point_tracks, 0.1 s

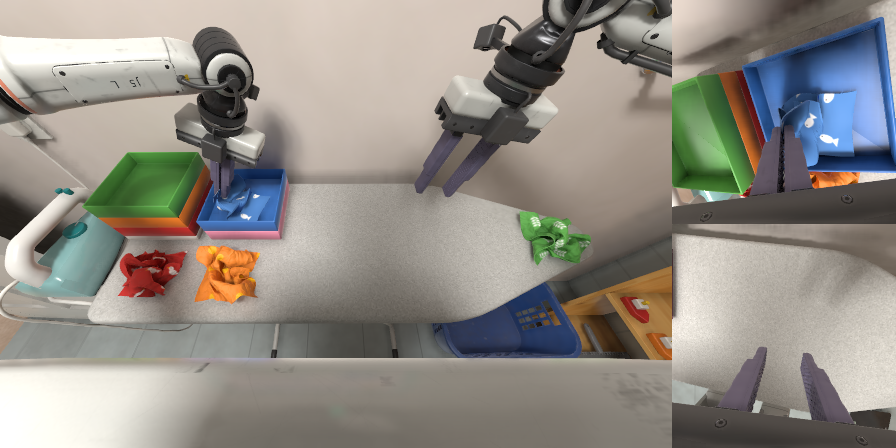R 181 -69 408, -17 56 81, 99 10 14, 45. L -250 -76 492, -39 53 75, 91 32 25, 3. Base. Head 0 55. Camera 1344, 0 -57 -82
0: (480.4, 125.0, 0.311)
1: (417.7, 183.1, 0.403)
2: (450.8, 187.5, 0.413)
10: (222.0, 145.5, 0.402)
11: (226.8, 190.4, 0.495)
12: (216.0, 186.7, 0.489)
base: (0.000, 0.000, 0.000)
head: (0.001, 0.959)

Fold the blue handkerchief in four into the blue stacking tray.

0: (492.4, 125.8, 0.310)
1: (426.9, 184.0, 0.402)
2: (459.9, 188.3, 0.411)
10: (233.9, 150.1, 0.408)
11: (230.1, 192.1, 0.497)
12: (220.8, 188.3, 0.491)
head: (-0.001, 0.958)
